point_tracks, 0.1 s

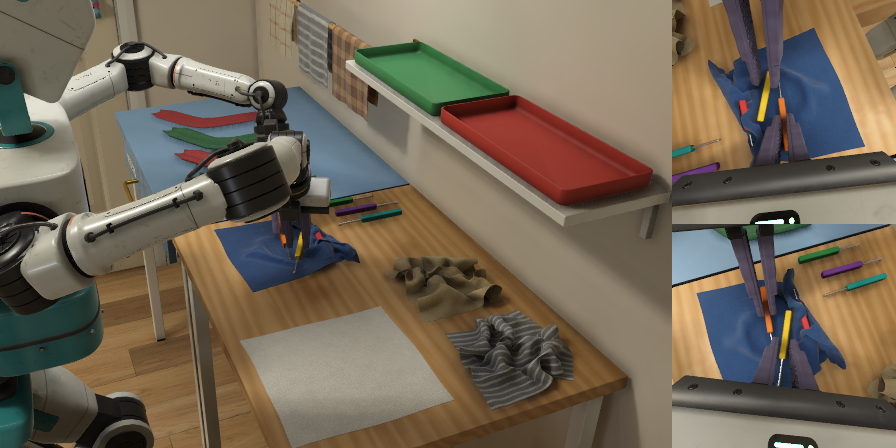R -71 30 1428, 2 57 82, 100 4 -6, 19. L -107 6 1497, 9 99 9, -97 11 -20, 10. Base. Camera 1554, 0 -87 -50
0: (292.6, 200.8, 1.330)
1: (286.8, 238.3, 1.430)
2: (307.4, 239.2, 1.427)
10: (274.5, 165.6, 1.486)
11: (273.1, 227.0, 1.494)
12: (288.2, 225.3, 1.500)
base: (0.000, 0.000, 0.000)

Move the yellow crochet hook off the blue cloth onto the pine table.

0: (292.6, 200.7, 1.330)
1: (286.8, 238.3, 1.430)
2: (307.4, 239.2, 1.427)
10: (274.2, 162.0, 1.491)
11: (273.6, 223.2, 1.499)
12: (287.1, 221.7, 1.505)
